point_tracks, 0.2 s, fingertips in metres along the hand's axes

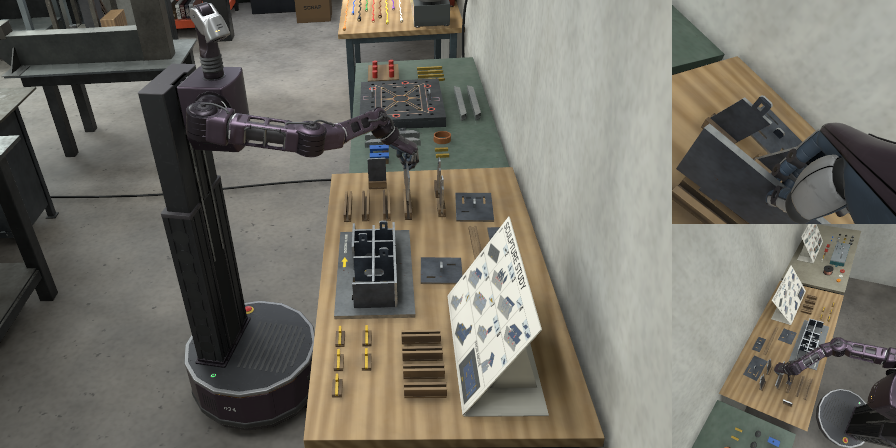R 232 -188 2200, 7 83 55, 100 -3 -9, 0, tips 12 32 104, 20 44 106, 5 44 105, -8 34 52, -17 32 46. Base. Camera 1246, -7 -83 -56
0: (405.9, 131.4, 2.134)
1: (403.4, 165.0, 2.201)
2: (409.6, 164.8, 2.200)
3 thumb: (0.012, 0.032, 0.104)
4 index: (0.020, 0.044, 0.106)
5 middle: (0.005, 0.044, 0.105)
6 ring: (-0.008, 0.034, 0.052)
7 little: (-0.017, 0.032, 0.046)
base: (0.000, 0.000, 0.000)

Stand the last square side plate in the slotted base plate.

0: (403.9, 116.4, 2.090)
1: (401.2, 151.2, 2.158)
2: (407.7, 150.9, 2.156)
3 thumb: (0.020, 0.074, 0.073)
4 index: (0.013, 0.019, 0.092)
5 middle: (0.004, 0.026, 0.092)
